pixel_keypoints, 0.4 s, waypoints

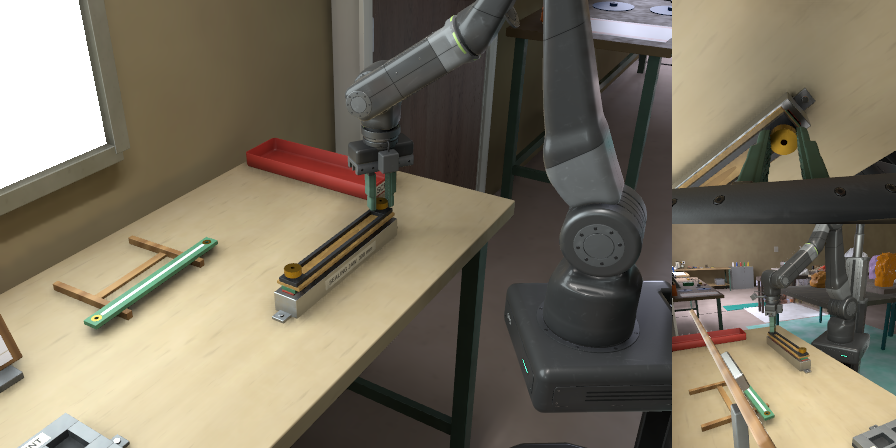R 84 -43 1350, 3 87 49, 93 -20 30, 25. Base. Camera 705, -3 -87 -49

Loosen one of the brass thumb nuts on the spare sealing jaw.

R543376500534474490552456510 B500500500
